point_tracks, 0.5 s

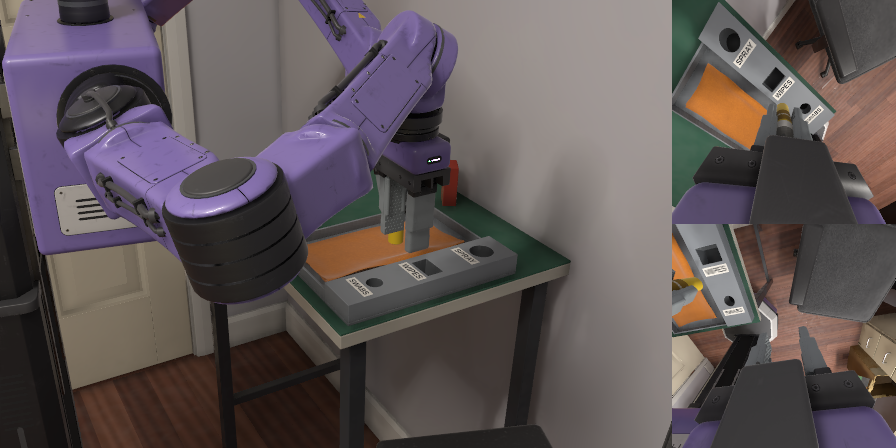R 81 8 907, -1 89 45, 48 40 -78, 42. L 89 -20 1080, 17 92 36, -50 39 -77, 22. Base. Camera 1382, 0 -89 -46
0: (408.6, 134.0, 0.853)
1: (389.4, 219.7, 0.931)
2: (418.5, 241.0, 0.883)
10: (385.7, 126.2, 1.037)
11: (391.8, 214.4, 1.064)
12: (404.6, 203.1, 1.096)
base: (0.000, 0.000, 0.000)

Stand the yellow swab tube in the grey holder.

0: (408.6, 134.1, 0.853)
1: (389.5, 219.9, 0.931)
2: (418.5, 241.2, 0.883)
10: (364.8, 158.2, 1.015)
11: (369.8, 247.0, 1.043)
12: (384.5, 237.2, 1.068)
